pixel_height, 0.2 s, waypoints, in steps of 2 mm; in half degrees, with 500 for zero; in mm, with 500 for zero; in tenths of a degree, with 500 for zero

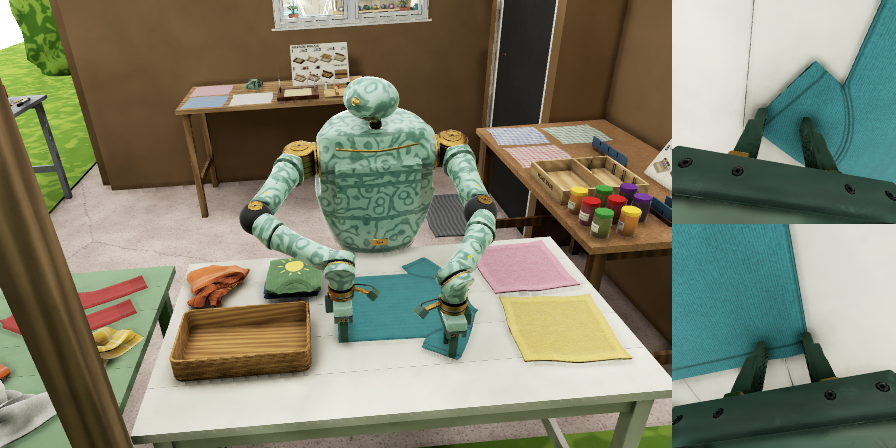R -24 922 1077, 1 100 -1, 2 -1 -100, 40. L 245 922 1005, 0 100 -1, -4 1 100, 40. Base. Camera 1736, -2 48 88, 100 5 0

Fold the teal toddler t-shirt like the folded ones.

R343331406500500500501 L449346405500500500500 B500500500
